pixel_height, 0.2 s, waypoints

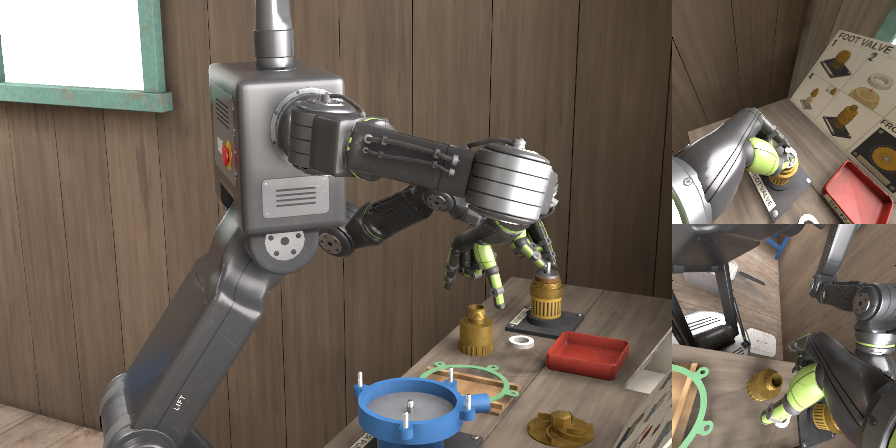R 215 537 1490, 0 100 1, -60 -1 80, 72, tips 15 -12 123, 15 106 124, 6 44 75, -10 40 66, -21 39 60. L 360 524 1603, 47 70 -54, -76 1 -65, 0, tips 15 -35 125, 16 -57 127, 6 -44 66, -10 -42 58, -21 -41 52. Base. Camera 641, -1 27 96, 100 2 0

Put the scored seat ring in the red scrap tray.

R472291104500500500496t500508501i500495501m500500500l500500500 L545259120500500500499t501491498i502511497m500500500r500500500l501501500 B500500500
